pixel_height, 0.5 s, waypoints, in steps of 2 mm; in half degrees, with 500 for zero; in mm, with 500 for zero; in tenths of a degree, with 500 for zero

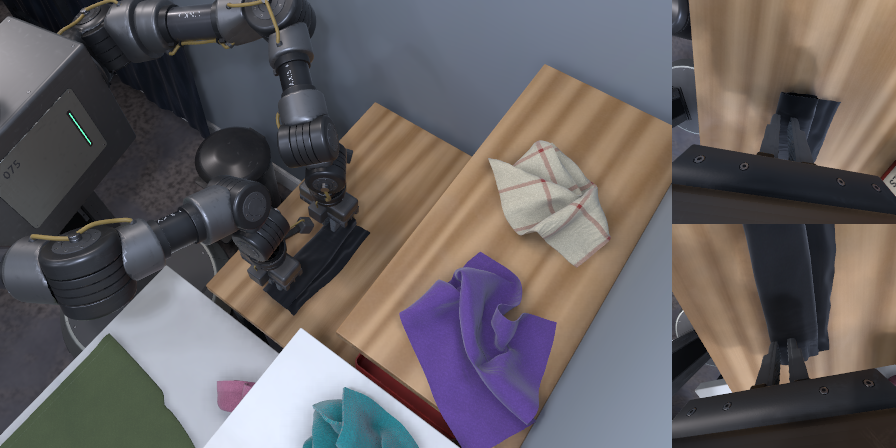R -144 1012 410, 1 100 -1, 79 -1 -61, 12. L -39 1012 539, 0 100 1, 79 0 -61, 12. Base. Camera 1842, -2 88 47, 100 3 0

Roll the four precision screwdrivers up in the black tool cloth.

R283284415501500500500 L336226414498500499500 B500500500
